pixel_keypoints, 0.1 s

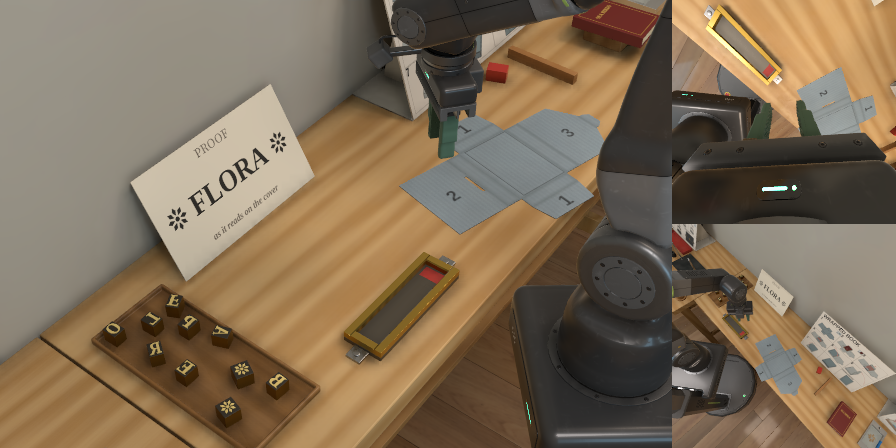R 141 -114 1271, 2 73 69, -22 -67 71, 34. Camera 1830, -1 -73 -68

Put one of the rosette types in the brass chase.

R576297479578429479566392480
